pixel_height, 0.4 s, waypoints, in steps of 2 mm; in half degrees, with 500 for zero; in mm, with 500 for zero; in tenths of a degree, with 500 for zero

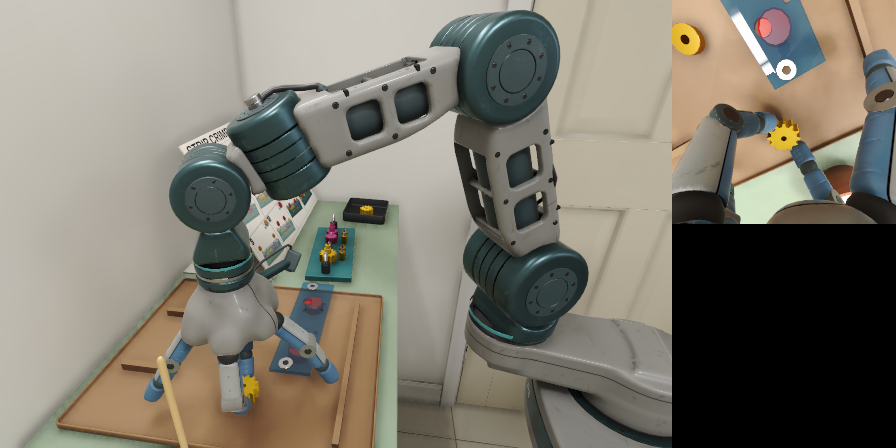R -116 386 339, 0 100 0, 11 0 -99, 29, tips 0 -24 157, 108 0 150, 0 24 157, -106 0 152. Base. Camera 1232, 0 44 90, 100 0 0

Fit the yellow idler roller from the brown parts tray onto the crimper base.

R258319450500521500485t500509496i493500505m500484493r500500500 B500500500
